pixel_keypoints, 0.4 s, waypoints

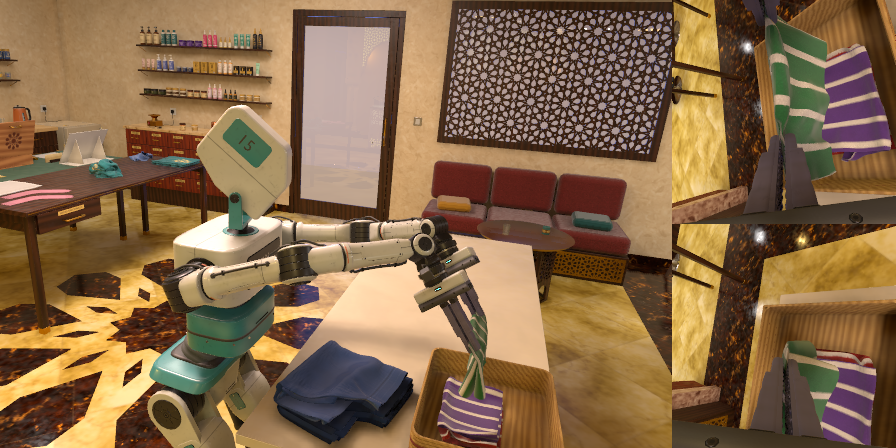R 317 283 1128, 45 88 -18, -77 48 42, 4. L 374 235 1284, 38 88 -30, -77 48 43, 4. Base. Camera 857, 5 -95 -30

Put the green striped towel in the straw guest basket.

R630669508669727498659737501 L637621506663680498667674501 B500500500
